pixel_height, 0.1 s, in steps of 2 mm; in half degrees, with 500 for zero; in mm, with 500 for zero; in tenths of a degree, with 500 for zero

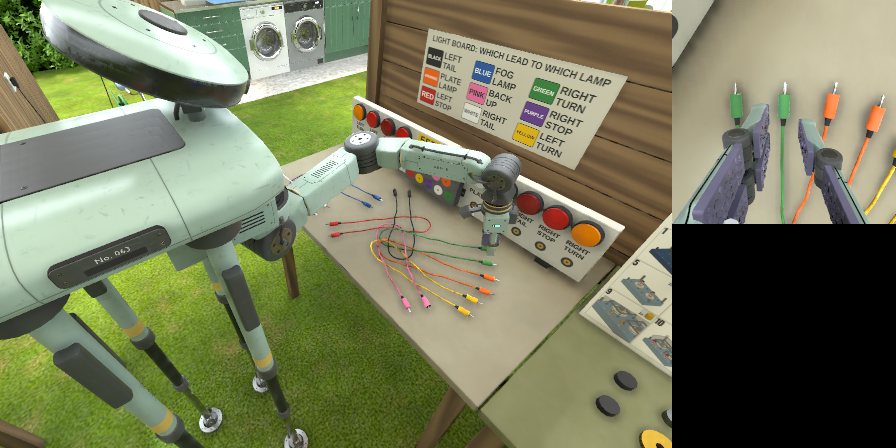R 421 654 615, 22 98 2, -27 8 -96, 24. Base. Camera 1559, -1 68 73, 100 1 0

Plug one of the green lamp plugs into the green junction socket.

R489247448501502502500 B500500500
